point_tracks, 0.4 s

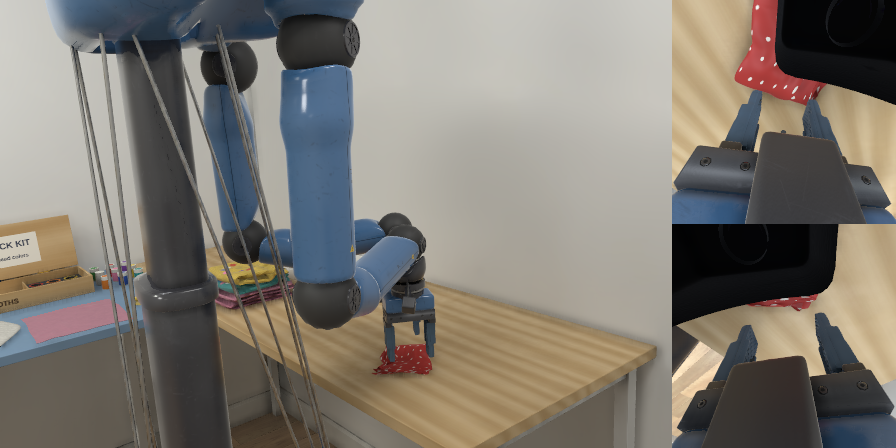R 149 255 1248, 7 97 23, 99 -9 8, 68. L 146 231 1368, 9 97 21, -100 10 0, 49. Base. Camera 1368, -7 -98 -20
0: (406.7, 293.7, 1.221)
1: (387.9, 352.8, 1.244)
2: (431.1, 347.9, 1.251)
10: (397.6, 275.8, 1.344)
11: (386.0, 329.6, 1.368)
12: (417.2, 326.5, 1.368)
base: (0.000, 0.000, 0.000)

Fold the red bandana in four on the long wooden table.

0: (400.2, 292.1, 1.238)
1: (381.0, 349.1, 1.268)
2: (424.7, 348.1, 1.258)
10: (405.7, 275.5, 1.345)
11: (393.0, 327.9, 1.376)
12: (424.4, 327.8, 1.363)
